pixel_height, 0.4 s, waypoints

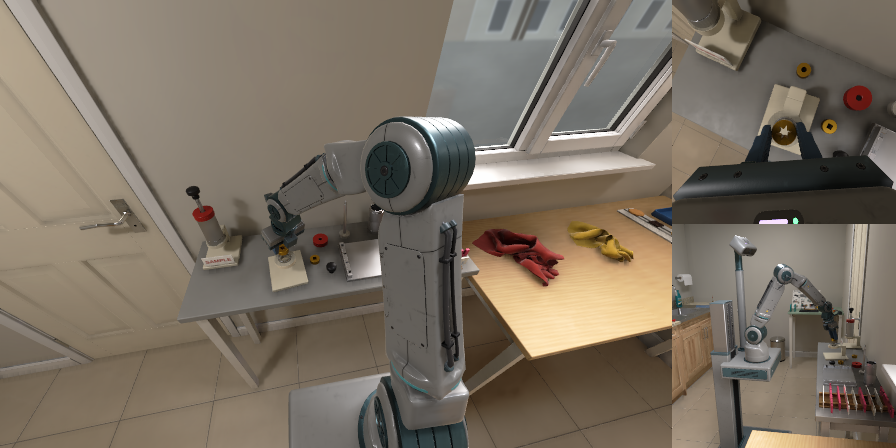R -167 541 501, -23 94 26, 76 0 65, 35. Base. Camera 684, 0 67 75, 100 0 0

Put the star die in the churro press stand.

R281246140500500500490 B500500500
